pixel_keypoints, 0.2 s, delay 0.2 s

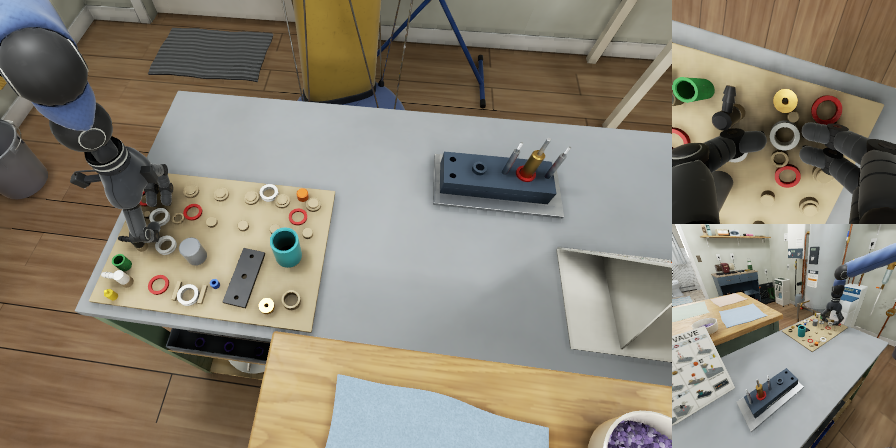R -360 -17 798, 2 48 88, -7 -88 48, 39, tips 0 -32 159, 15 30 160, -15 30 160. Base. Camera 704, -2 -48 -88

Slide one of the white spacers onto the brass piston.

R296438507322504508326472504t500504500i500498500m500498500 B500500500
